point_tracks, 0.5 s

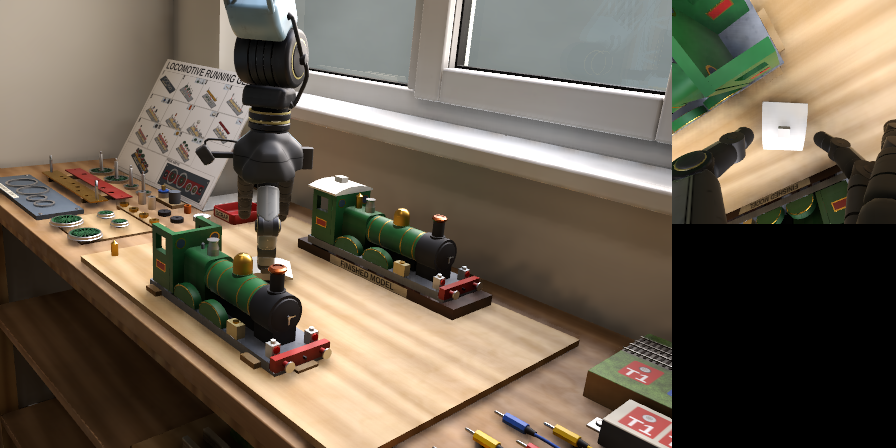R -108 31 989, -7 95 31, -14 -32 94, 81, tips 0 -53 176, 30 124 157, 0 51 178, -30 122 159. Camera 397, 7 -95 -30
0: (266.8, 166.2, 0.952)
1: (265.0, 255.6, 0.941)
2: (262.8, 232.5, 1.036)
3: (0.000, -0.053, 0.176)
4: (0.030, 0.124, 0.157)
5: (0.000, 0.051, 0.178)
6: (-0.030, 0.122, 0.159)

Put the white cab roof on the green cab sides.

0: (266.5, 181.3, 0.960)
1: (264.7, 269.1, 0.953)
2: (262.7, 246.8, 1.040)
3: (0.000, -0.047, 0.176)
4: (0.030, 0.124, 0.158)
5: (0.000, 0.046, 0.178)
6: (-0.030, 0.126, 0.156)
